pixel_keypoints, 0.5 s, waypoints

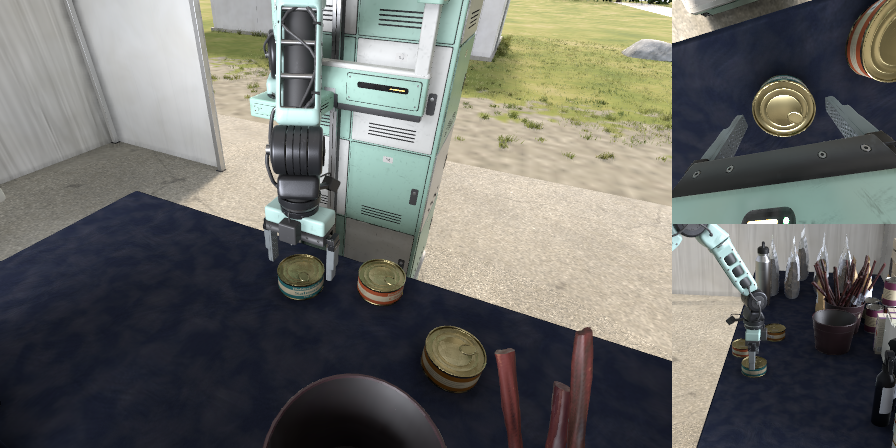R -65 72 654, -4 82 58, 91 26 -32, 110. Camera 491, 4 -82 -57

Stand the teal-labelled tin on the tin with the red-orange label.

R463501534436562529495593531
